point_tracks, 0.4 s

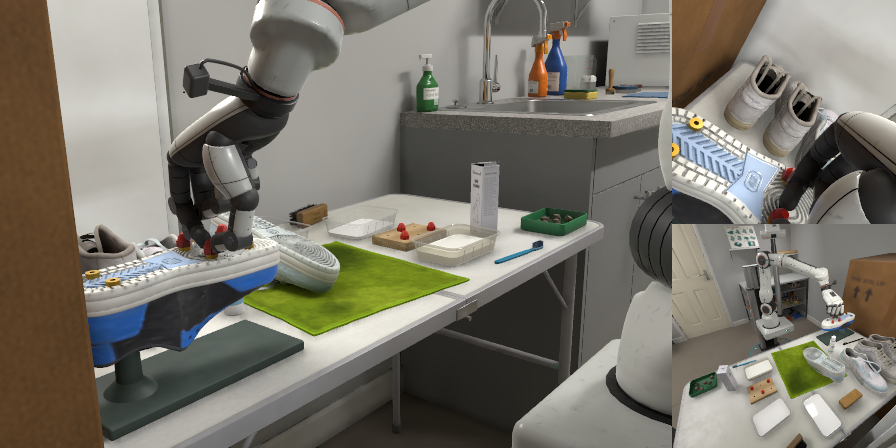R -144 31 773, 0 97 26, -71 -18 68, 2, tips 25 49 154, 26 81 156, 9 64 90, -14 61 80, -31 59 72. Base. Camera 1072, -3 -97 -24
0: (207.2, 147.7, 0.741)
1: (218.2, 251.4, 0.765)
2: (207.0, 247.4, 0.780)
3: (0.025, 0.049, 0.154)
4: (0.026, 0.081, 0.156)
5: (0.009, 0.064, 0.090)
6: (-0.014, 0.061, 0.080)
7: (-0.031, 0.059, 0.072)
base: (0.000, 0.000, 0.000)

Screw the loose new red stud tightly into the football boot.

0: (205.9, 148.9, 0.737)
1: (213.6, 253.0, 0.762)
2: (215.8, 247.5, 0.781)
3: (0.025, 0.056, 0.151)
4: (0.027, 0.073, 0.152)
7: (-0.031, 0.060, 0.072)
